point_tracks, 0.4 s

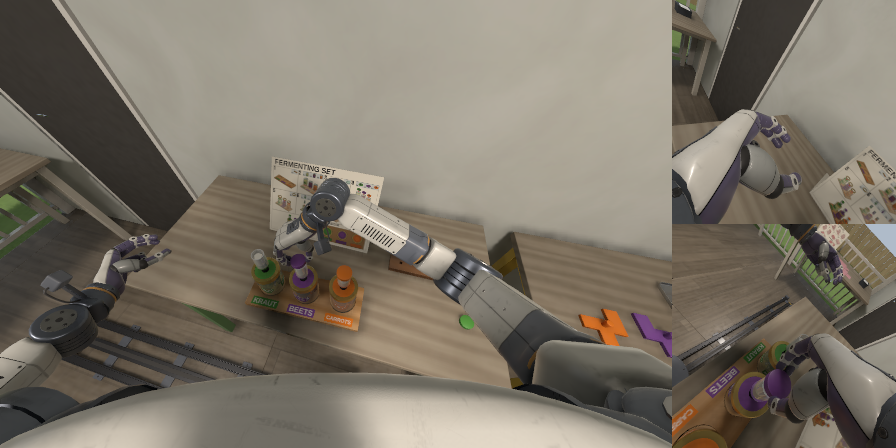R -105 94 598, 4 66 75, -100 5 1, 36, tips 14 18 124, 23 69 125, 7 69 126, -10 43 56, -22 41 51. L -461 58 581, 56 -38 73, 80 47 -37, 45, tips 15 -17 125, 23 -77 125, 6 -76 125, -10 -40 66, -22 -39 60. Base. Head 0 52. Camera 768, 0 -62 -79
0: (286.2, 229.7, 0.508)
1: (305.9, 257.8, 0.598)
2: (285.2, 258.9, 0.598)
3: (0.014, 0.018, 0.124)
4: (0.023, 0.069, 0.125)
5: (0.007, 0.069, 0.126)
6: (-0.010, 0.043, 0.056)
7: (-0.022, 0.041, 0.051)
10: (94.7, 270.3, 0.493)
11: (163.7, 252.1, 0.569)
12: (151.1, 239.3, 0.593)
13: (0.015, -0.017, 0.125)
14: (0.023, -0.077, 0.125)
15: (0.006, -0.076, 0.125)
16: (-0.010, -0.040, 0.066)
17: (-0.022, -0.039, 0.060)
base: (0.000, 0.000, 0.000)
head: (-0.002, 0.907)

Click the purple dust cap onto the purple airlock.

0: (289.4, 233.7, 0.506)
1: (304.6, 259.8, 0.600)
2: (289.3, 260.4, 0.599)
3: (0.015, 0.031, 0.122)
4: (0.023, 0.063, 0.124)
5: (0.006, 0.063, 0.124)
6: (-0.010, 0.044, 0.055)
7: (-0.021, 0.041, 0.051)
10: (94.8, 270.4, 0.492)
11: (163.9, 252.2, 0.568)
12: (151.2, 239.4, 0.591)
15: (0.006, -0.077, 0.125)
16: (-0.010, -0.040, 0.067)
17: (-0.021, -0.039, 0.060)
